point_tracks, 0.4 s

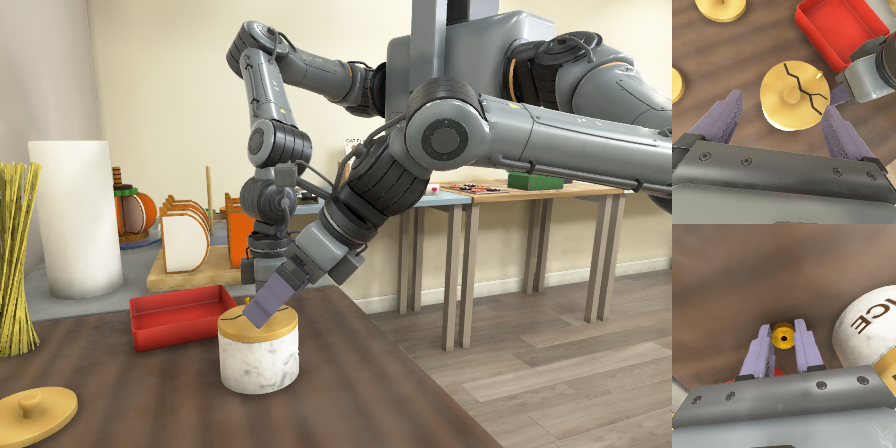R -103 166 697, 0 98 21, 18 21 -96, 27. L -73 91 537, -63 69 36, 32 -20 93, 94. Base. Camera 324, 0 -98 -21
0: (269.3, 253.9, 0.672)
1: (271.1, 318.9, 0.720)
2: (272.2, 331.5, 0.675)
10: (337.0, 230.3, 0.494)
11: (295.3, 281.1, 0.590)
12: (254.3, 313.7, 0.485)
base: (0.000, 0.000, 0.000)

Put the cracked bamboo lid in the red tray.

0: (269.1, 244.7, 0.671)
1: (271.1, 313.9, 0.705)
2: (271.6, 319.1, 0.686)
10: (337.0, 220.5, 0.491)
11: (295.2, 273.1, 0.588)
12: (253.9, 304.2, 0.482)
